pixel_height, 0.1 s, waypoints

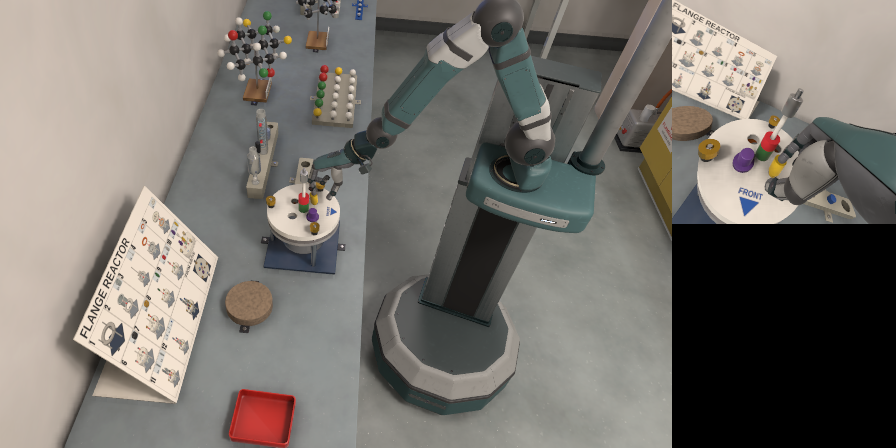R 15 979 984, -13 97 -22, -95 -6 31, 15, tips 15 26 124, 15 68 126, 7 44 74. Base. Camera 1173, 4 74 67, 100 -5 0

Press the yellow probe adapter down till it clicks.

R320191197500501496507t500500500i497515501 B500500500
